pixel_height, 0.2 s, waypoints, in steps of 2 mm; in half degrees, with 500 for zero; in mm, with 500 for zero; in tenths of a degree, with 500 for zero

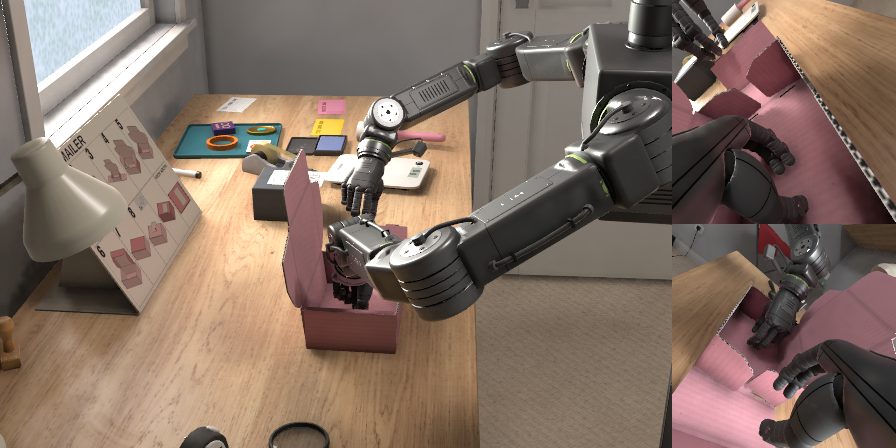R 39 741 1581, -8 98 -18, -37 -19 -91, 29, tips 13 18 104, 19 60 105, 5 60 105, -8 34 55, -18 33 50. L 24 823 1385, 0 100 -8, 3 -8 -100, 29, tips 12 -19 104, 20 -60 105, 5 -60 105, -8 -34 56, -18 -33 50. Base. Camera 1590, -1 43 90, 100 2 0

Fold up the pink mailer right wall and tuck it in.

R372212423495483501499t500500500i500499500m500500500r500500499l500500500 L361323377497500500505t500500500i503489502m500500500r500500499l500500500 B500500500
